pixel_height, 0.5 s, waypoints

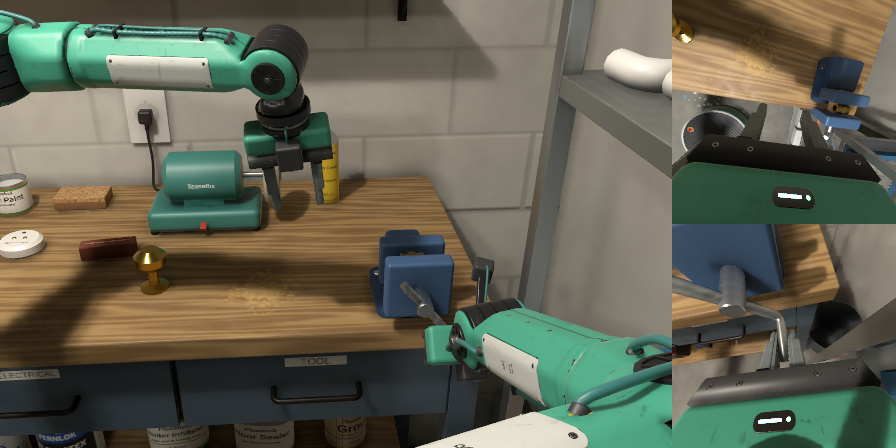R 165 582 720, -5 70 71, 100 1 7, 12. L -56 379 813, 8 97 24, 99 -10 7, 50. Camera 597, 0 46 89, 100 0 0

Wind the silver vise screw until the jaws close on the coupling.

R393346029500500500497 L294195219500500500500
